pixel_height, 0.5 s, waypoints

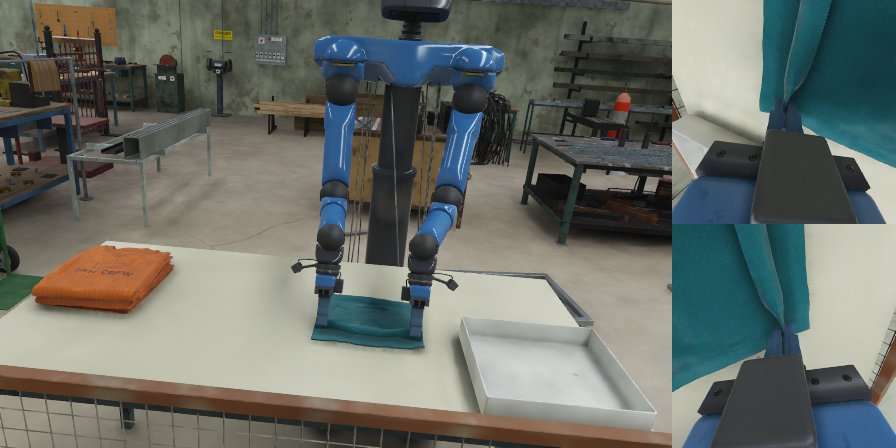R 8 704 1161, -5 93 -37, -11 -38 -92, 5. L 255 705 1133, -5 93 -37, 11 38 92, 5. Base. Camera 736, 2 35 94, 100 -6 0

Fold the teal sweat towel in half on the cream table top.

R321321031500500500525 L414332031500500500525 B500500500
